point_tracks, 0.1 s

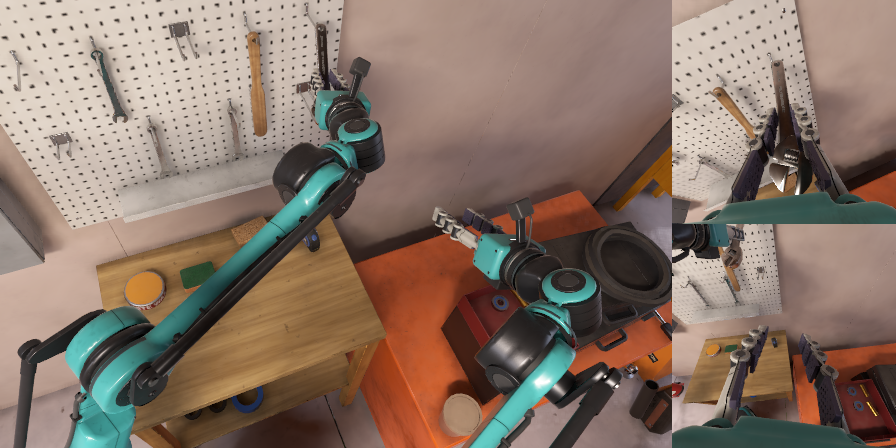R 203 -10 812, -33 -42 85, 93 3 38, 49. L -19 -273 912, -22 -62 75, 97 -4 25, 21. Camera 1313, 8 -55 -83
0: (500.9, 250.3, 0.710)
1: (439.1, 216.1, 0.799)
2: (473.3, 217.7, 0.825)
10: (339.1, 105.4, 0.822)
11: (335.1, 77.7, 0.917)
12: (314.1, 77.0, 0.907)

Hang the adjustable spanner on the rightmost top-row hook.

0: (501.0, 250.5, 0.710)
1: (439.1, 216.3, 0.799)
2: (473.3, 217.8, 0.825)
10: (337.6, 114.8, 0.840)
11: (328.5, 80.9, 0.925)
12: (318.3, 80.5, 0.920)
